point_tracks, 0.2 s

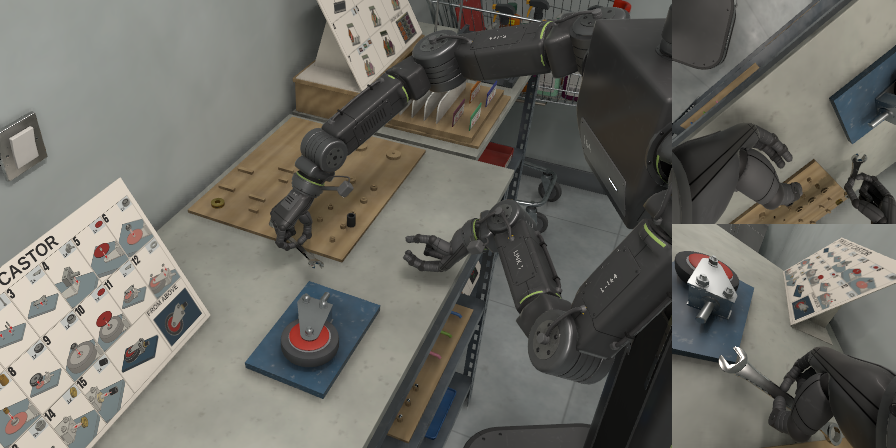R -80 44 1406, 9 79 60, -83 40 -40, 2, tips 15 27 92, 16 46 91, 5 38 53, -9 36 47, -19 34 43. L 143 46 1363, -93 -22 29, -1 -79 -61, 26, tips 13 -20 104, 20 -58 105, 5 -59 105, -8 -34 55, -18 -33 50. Base. Camera 938, 0 -79 -61
0: (286.3, 195.7, 1.334)
1: (299.0, 243.2, 1.411)
2: (289.4, 247.8, 1.402)
3: (0.015, 0.027, 0.092)
4: (0.016, 0.046, 0.091)
5: (0.005, 0.038, 0.053)
6: (-0.009, 0.036, 0.047)
7: (-0.019, 0.034, 0.043)
10: (471.8, 261.9, 1.328)
11: (410.6, 237.8, 1.349)
12: (409.1, 256.3, 1.377)
13: (0.013, -0.020, 0.104)
14: (0.020, -0.058, 0.105)
15: (0.005, -0.059, 0.105)
16: (-0.008, -0.034, 0.055)
17: (-0.018, -0.033, 0.050)
base: (0.000, 0.000, 0.000)

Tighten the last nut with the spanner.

0: (291.0, 192.6, 1.324)
1: (306.4, 241.3, 1.397)
2: (297.1, 244.9, 1.392)
3: (0.016, 0.037, 0.087)
4: (0.017, 0.040, 0.088)
7: (-0.018, 0.034, 0.044)
10: (465.9, 261.0, 1.330)
11: (404.7, 237.1, 1.350)
12: (403.3, 255.6, 1.378)
15: (0.005, -0.058, 0.105)
17: (-0.017, -0.033, 0.049)
